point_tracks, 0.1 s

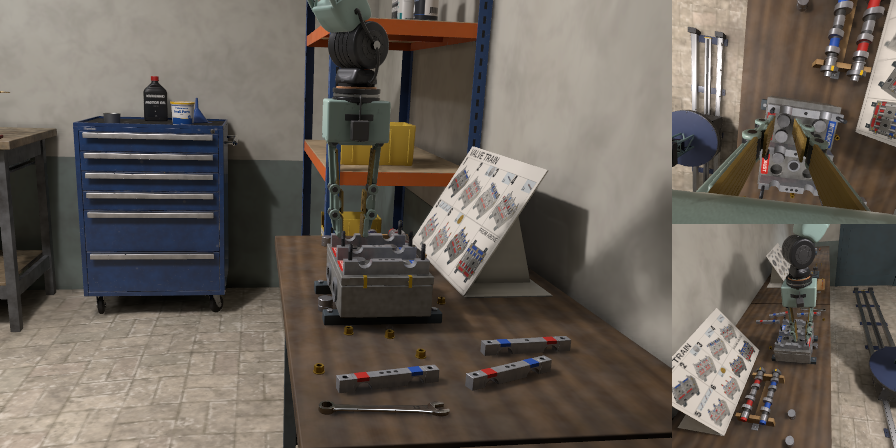R 31 -1 1210, -3 97 24, 99 0 14, 37. Base. Camera 427, 3 -97 -23
0: (353.0, 162.3, 1.181)
1: (336.6, 222.7, 1.206)
2: (364.8, 222.6, 1.213)
base: (0.000, 0.000, 0.000)

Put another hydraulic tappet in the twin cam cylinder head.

0: (353.1, 146.8, 1.180)
1: (336.5, 207.6, 1.204)
2: (364.8, 207.7, 1.211)
